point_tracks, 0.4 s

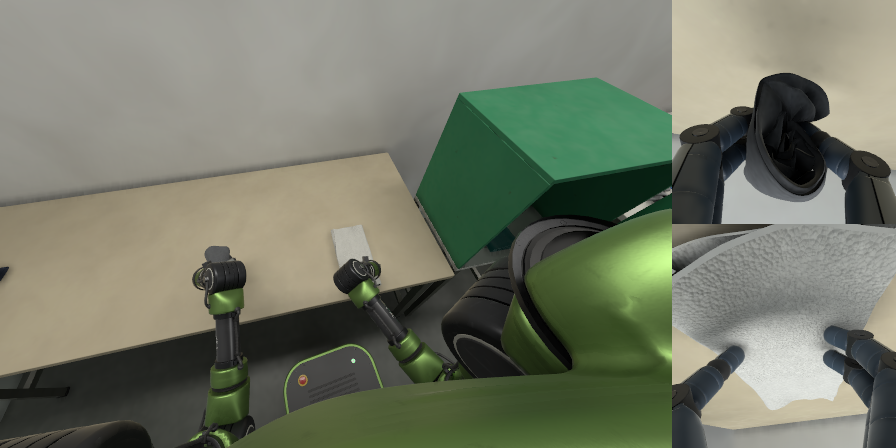R 89 166 847, -10 12 99, -99 8 -11, 68, tips 0 -43 145, 12 42 147, -12 42 147. L -372 143 748, -18 -3 98, -93 32 -16, 14, tips 0 16 145, 12 -15 147, -12 -16 147. Base. Head -18 55. Camera 1617, 0 -57 -82
0: (365.9, 269.5, 0.728)
1: (369.8, 265.7, 0.852)
2: (347.0, 268.1, 0.842)
3: (0.000, -0.043, 0.145)
4: (0.012, 0.042, 0.147)
5: (-0.012, 0.042, 0.147)
10: (210.4, 275.2, 0.630)
11: (218.2, 267.7, 0.745)
12: (228.7, 264.0, 0.751)
13: (0.000, 0.016, 0.145)
14: (0.012, -0.015, 0.147)
15: (-0.012, -0.016, 0.147)
base: (0.000, 0.000, 0.000)
head: (-0.314, 0.960)

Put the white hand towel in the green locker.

0: (369.2, 280.2, 0.709)
1: (372.5, 274.7, 0.832)
2: (349.3, 277.4, 0.822)
3: (0.000, -0.042, 0.145)
10: (210.3, 275.2, 0.630)
11: (220.4, 267.0, 0.746)
12: (226.5, 264.8, 0.749)
13: (0.000, 0.012, 0.144)
14: (0.012, -0.013, 0.146)
15: (-0.012, -0.013, 0.146)
